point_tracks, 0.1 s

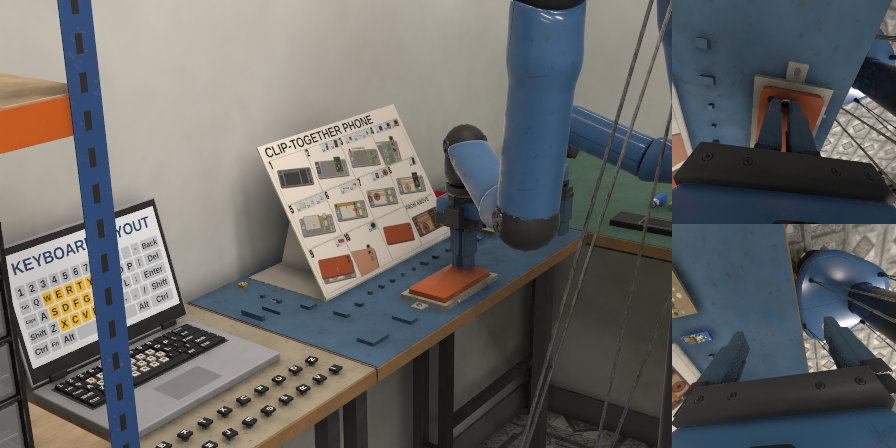R 400 -2 1903, 3 94 33, 76 19 -62, 94. L 239 68 1811, 3 94 33, 78 19 -60, 12. Base. Camera 706, -3 -94 -33
0: (540.9, 163.2, 1.863)
1: (512.9, 216.5, 1.938)
2: (564.6, 227.7, 1.867)
10: (463.4, 198.6, 1.771)
11: (469.7, 261.3, 1.801)
12: (455.2, 257.8, 1.820)
base: (0.000, 0.000, 0.000)

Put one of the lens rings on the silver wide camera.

0: (540.8, 163.2, 1.863)
1: (512.9, 216.5, 1.938)
2: (564.5, 227.7, 1.867)
10: (463.2, 198.7, 1.772)
11: (468.9, 261.3, 1.803)
12: (455.6, 258.1, 1.820)
